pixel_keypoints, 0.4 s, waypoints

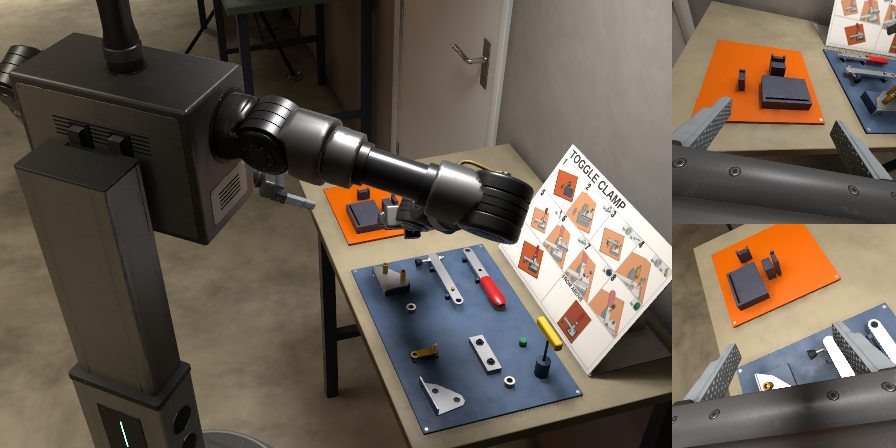R 156 -3 1742, -1 12 99, 100 -4 2, 102. L -65 -83 1920, 92 27 28, 6 62 -79, 110. Camera 2086, -2 -79 -62

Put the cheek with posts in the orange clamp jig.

R551536499540535501564537497 L426426500
